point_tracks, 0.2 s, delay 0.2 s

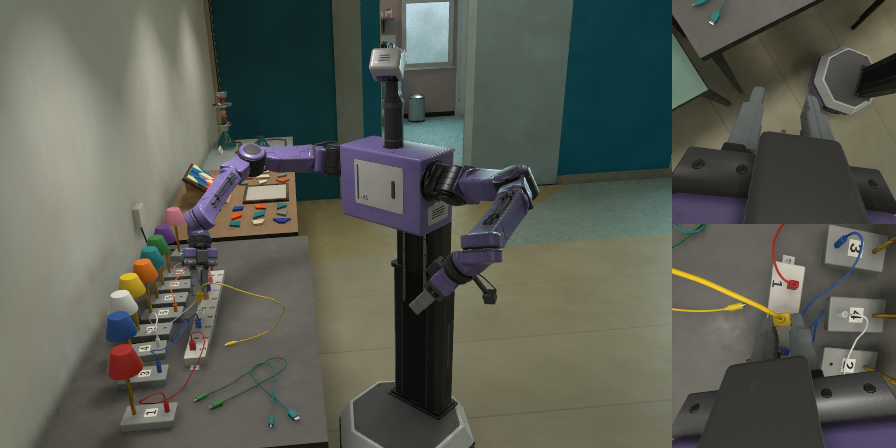R -389 192 1683, 3 99 -15, -91 -4 -41, 16. L 191 172 1312, -47 59 66, 58 -36 73, 40. Base. Camera 1757, -4 -93 -36
0: (198.6, 248.7, 1.701)
1: (204.5, 290.6, 1.690)
2: (191.8, 290.7, 1.675)
10: (453.7, 271.6, 1.232)
11: (427.6, 294.4, 1.334)
12: (414.8, 306.8, 1.290)
base: (0.000, 0.000, 0.000)

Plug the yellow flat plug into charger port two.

0: (200.1, 268.6, 1.734)
1: (204.8, 309.4, 1.707)
2: (197.6, 309.9, 1.705)
